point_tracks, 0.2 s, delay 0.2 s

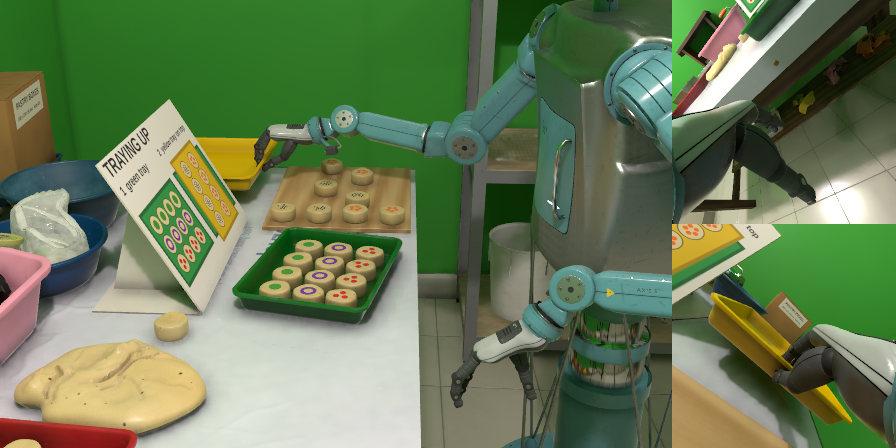R -169 -137 1881, -54 75 38, -83 -53 -14, 0, tips 15 42 123, 21 54 125, 3 53 125. L 252 271 1286, 1 92 39, 100 -3 3, 96, tips 15 12 123, 21 -106 124, 4 -106 125. Base. Camera 1449, -1 -92 -39
0: (289.6, 123.1, 1.836)
1: (266.3, 166.5, 1.882)
2: (259.1, 161.8, 1.879)
3: (0.015, 0.042, 0.123)
4: (0.021, 0.054, 0.125)
5: (0.003, 0.053, 0.125)
10: (498.5, 327.7, 1.239)
11: (529.6, 392.1, 1.287)
12: (457.3, 394.5, 1.284)
13: (0.015, 0.012, 0.123)
14: (0.021, -0.106, 0.124)
15: (0.004, -0.106, 0.125)
base: (0.000, 0.000, 0.000)

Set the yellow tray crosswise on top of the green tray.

0: (289.8, 120.5, 1.834)
1: (266.2, 163.9, 1.880)
2: (259.0, 159.1, 1.877)
3: (0.020, 0.076, 0.104)
4: (0.019, 0.027, 0.111)
5: (0.005, 0.038, 0.117)
10: (498.5, 327.8, 1.239)
11: (529.6, 392.2, 1.287)
12: (457.3, 394.6, 1.284)
